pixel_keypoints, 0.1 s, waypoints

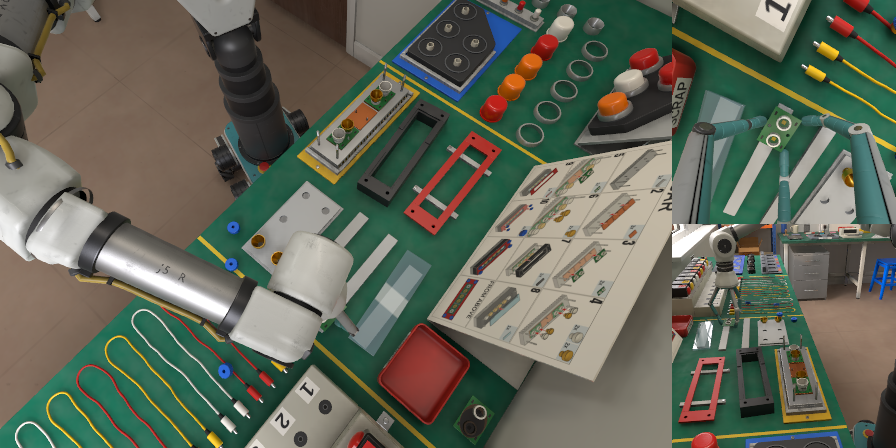R -23 158 680, 1 36 93, -74 -63 25, 60, tips 0 -36 199, 31 19 199, -31 19 200. Base. Camera 1483, -1 -36 -93

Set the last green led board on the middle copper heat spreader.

R485573414503618428473576428t500501500i500498500m500499500 B500500500
